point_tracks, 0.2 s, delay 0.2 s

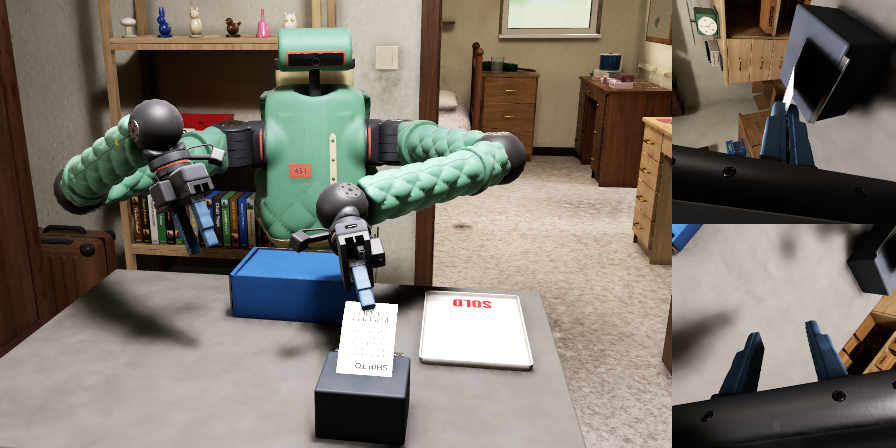R -221 32 1126, 36 93 -3, 66 -28 -69, 42. L 46 116 998, 17 69 -71, 9 70 70, 0. Base. Camera 550, -1 -95 -30
0: (174.3, 174.6, 1.129)
1: (190.7, 247.4, 1.148)
2: (210.7, 237.5, 1.105)
10: (351.1, 244.5, 1.083)
11: (366.9, 307.2, 1.005)
12: (366.1, 298.5, 0.991)
base: (0.000, 0.000, 0.000)

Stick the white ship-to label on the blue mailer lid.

0: (174.3, 174.9, 1.129)
1: (190.6, 247.7, 1.147)
2: (210.7, 237.8, 1.104)
10: (339.6, 201.7, 1.113)
11: (354.3, 259.3, 1.035)
12: (353.3, 250.3, 1.021)
